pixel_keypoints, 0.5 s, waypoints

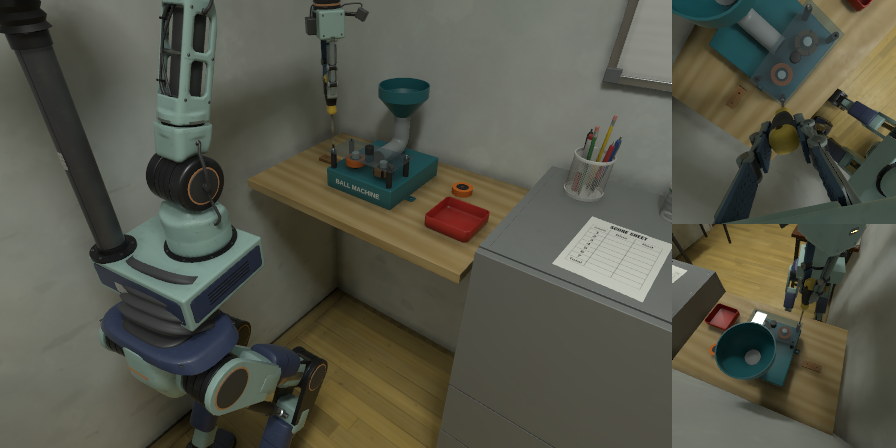R -15 -346 1098, 3 83 56, 25 54 -80, 32. Base. Camera 1425, -2 -82 -57

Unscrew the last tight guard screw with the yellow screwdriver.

R490212499497286494488292504 B500500500
